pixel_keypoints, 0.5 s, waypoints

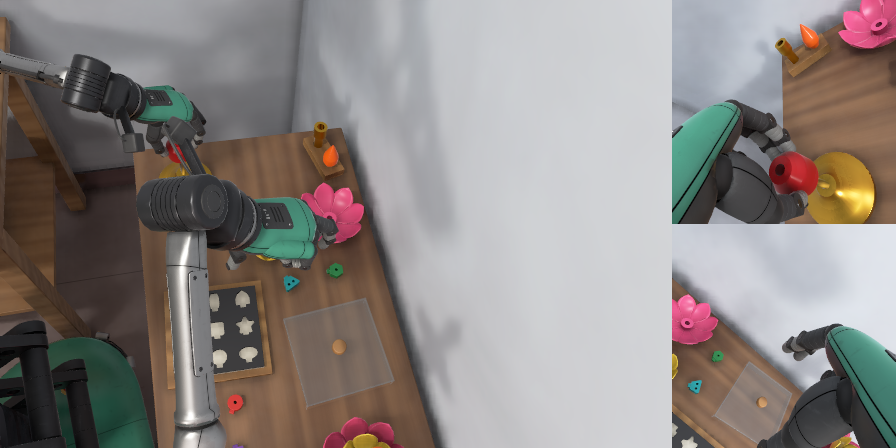R -73 32 707, -13 47 87, 92 -27 28, 96, tips 15 -12 123, 24 105 124, 6 106 125, -10 40 66, -21 39 60. L -274 -138 965, -13 45 88, -83 43 -34, 34, tips 15 -21 124, 24 -70 125, 5 -69 125, -10 -43 56, -22 -42 51. Base. Camera 1741, 13 -47 -87

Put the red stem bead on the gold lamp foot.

R446465500t500500500i500500500m500500500r500500500l500500500 L338345549337411547356399541t500488498i500506499m501504499r499500500l501501500 B500500500
